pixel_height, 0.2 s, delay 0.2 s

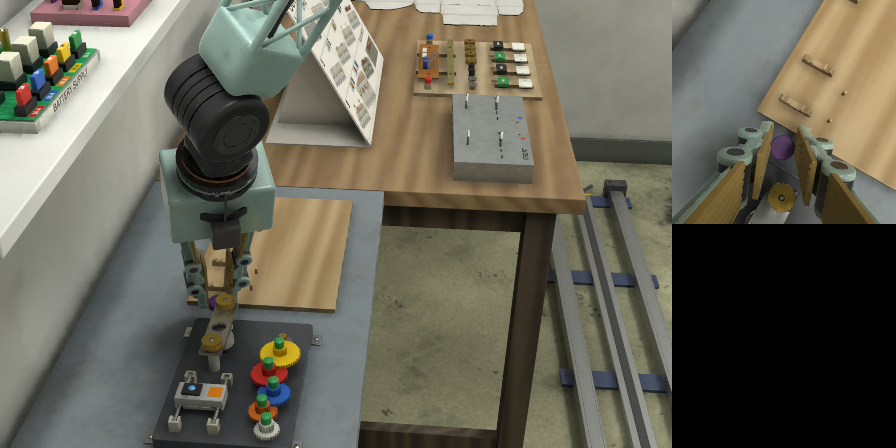R -160 708 978, -11 93 36, 96 0 28, 25. Base. Camera 759, 0 53 85, 100 0 0

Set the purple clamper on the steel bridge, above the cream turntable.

R212249117500503499475 B500500500
